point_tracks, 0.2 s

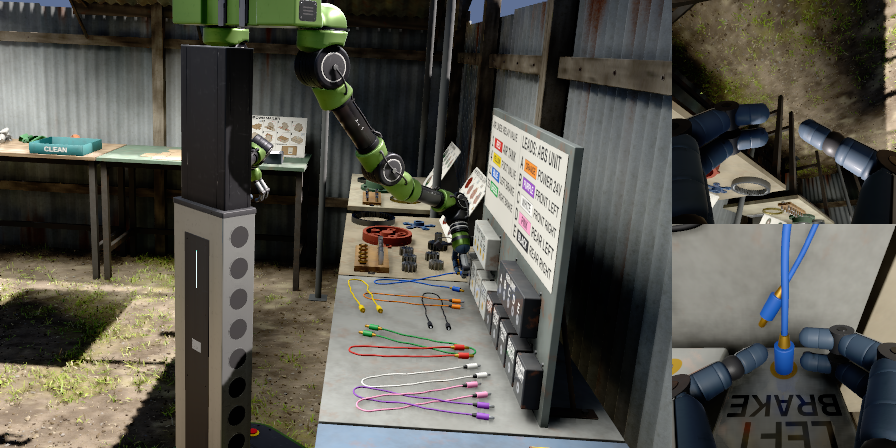R 418 172 2363, 9 96 25, -6 -25 97, 25, tips 0 -22 130, 12 20 131, -12 20 131. L -309 -91 2732, 11 89 44, -82 -17 55, 24, tips 0 21 130, 12 -20 131, -12 -20 131. Base. Camera 766, 5 -97 -24
0: (459.8, 240.3, 2.332)
1: (463.0, 277.2, 2.341)
2: (459.9, 272.9, 2.384)
3: (0.000, -0.022, 0.130)
4: (0.012, 0.020, 0.131)
5: (-0.012, 0.020, 0.131)
10: (249.2, 170.1, 2.679)
11: (249.8, 198.3, 2.744)
12: (258.4, 200.1, 2.720)
13: (0.000, 0.021, 0.130)
14: (0.012, -0.020, 0.131)
15: (-0.012, -0.020, 0.131)
base: (0.000, 0.000, 0.000)

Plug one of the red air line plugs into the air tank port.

0: (458.3, 239.0, 2.329)
1: (461.6, 276.0, 2.338)
2: (458.5, 271.7, 2.381)
4: (0.012, 0.020, 0.130)
5: (-0.012, 0.021, 0.131)
10: (249.1, 170.2, 2.679)
11: (249.8, 198.3, 2.744)
12: (258.3, 200.1, 2.720)
